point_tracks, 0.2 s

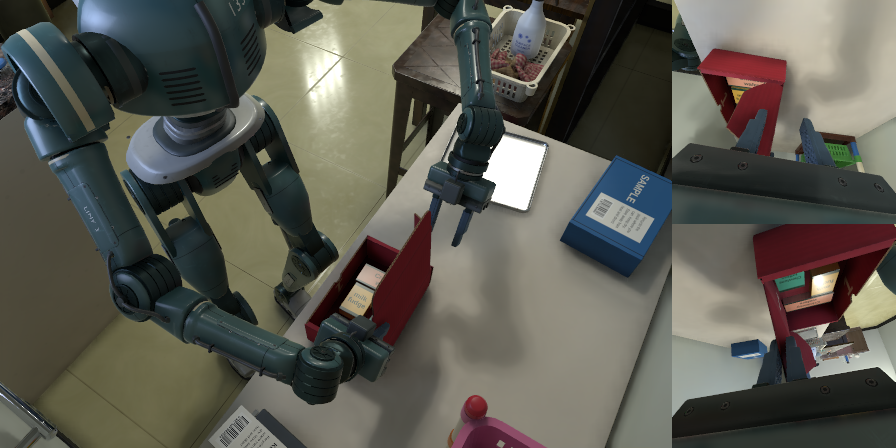R 72 174 929, 46 -15 87, -82 -43 37, 8. L 198 17 1019, -21 86 46, 82 41 -41, 45. Base. Camera 1734, -4 -58 -81
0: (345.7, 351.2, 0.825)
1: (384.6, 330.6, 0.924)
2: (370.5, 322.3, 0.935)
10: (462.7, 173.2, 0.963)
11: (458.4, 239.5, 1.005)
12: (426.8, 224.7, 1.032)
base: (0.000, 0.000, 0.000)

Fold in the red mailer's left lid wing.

0: (346.8, 350.1, 0.826)
1: (384.5, 328.9, 0.926)
2: (373.8, 322.3, 0.934)
10: (457.0, 181.0, 0.978)
11: (448.8, 248.8, 1.003)
12: (417.3, 233.5, 1.030)
